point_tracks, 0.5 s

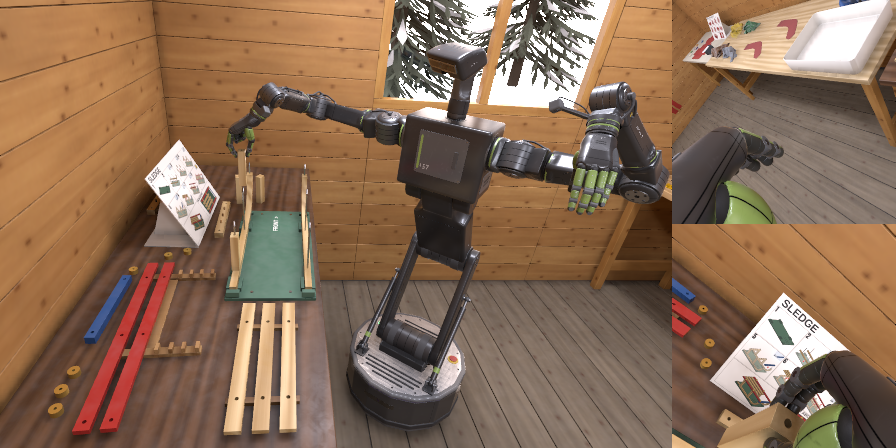R -324 -243 1401, -7 87 49, -99 -1 -13, 19, tips 14 30 124, 23 64 125, 6 64 126, -10 43 56, -22 42 51. L 521 -60 896, -8 88 47, 42 -40 81, 96, tips 15 12 123, 21 -106 124, 4 -106 125, -13 -107 122, -28 -104 102. Base. Camera 831, 7 -87 -48
0: (239.1, 117.5, 1.342)
1: (246.5, 152.5, 1.404)
2: (234.7, 152.1, 1.399)
3: (0.014, 0.030, 0.124)
4: (0.023, 0.064, 0.125)
5: (0.006, 0.064, 0.126)
6: (-0.010, 0.043, 0.056)
7: (-0.022, 0.042, 0.051)
10: (593.3, 142.6, 0.839)
11: (571.2, 186.9, 0.943)
12: (574.3, 205.5, 0.849)
13: (0.015, 0.012, 0.123)
14: (0.021, -0.106, 0.124)
15: (0.004, -0.106, 0.125)
16: (-0.013, -0.107, 0.122)
17: (-0.028, -0.104, 0.102)
base: (0.000, 0.000, 0.000)

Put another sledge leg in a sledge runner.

0: (239.0, 120.5, 1.349)
1: (244.2, 155.1, 1.410)
2: (236.9, 155.0, 1.406)
3: (0.015, 0.042, 0.121)
4: (0.023, 0.059, 0.124)
5: (0.006, 0.057, 0.123)
6: (-0.010, 0.042, 0.056)
10: (593.4, 142.6, 0.839)
11: (571.2, 186.9, 0.943)
12: (574.3, 205.4, 0.849)
